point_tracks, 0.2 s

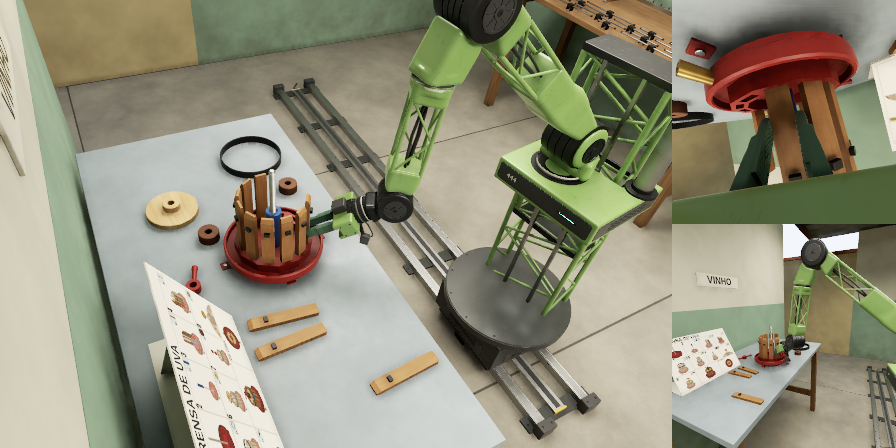R -74 11 1297, -89 30 35, -5 70 -72, 29. Base. Camera 1819, 7 -71 -70
0: (348.3, 213.2, 1.255)
1: (307.1, 220.8, 1.315)
2: (305.3, 234.2, 1.280)
base: (0.000, 0.000, 0.000)

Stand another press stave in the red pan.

0: (348.4, 214.2, 1.258)
1: (306.9, 223.6, 1.313)
2: (305.7, 233.2, 1.288)
